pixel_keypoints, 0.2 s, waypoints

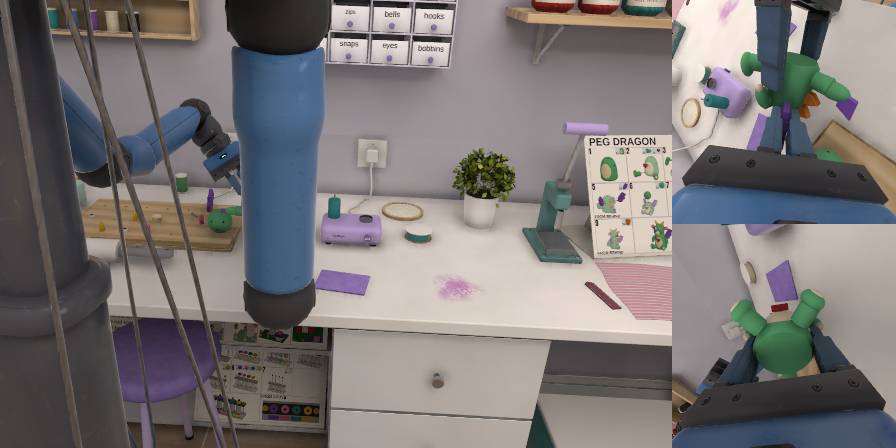R -164 -24 1259, -15 16 98, -3 99 -17, 72. L -199 -64 1307, 56 82 10, -81 57 -15, 12. Base. Camera 626, 4 -91 -42

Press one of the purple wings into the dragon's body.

R427463503426450501424504504 L386398497412466496420459494 B500500500
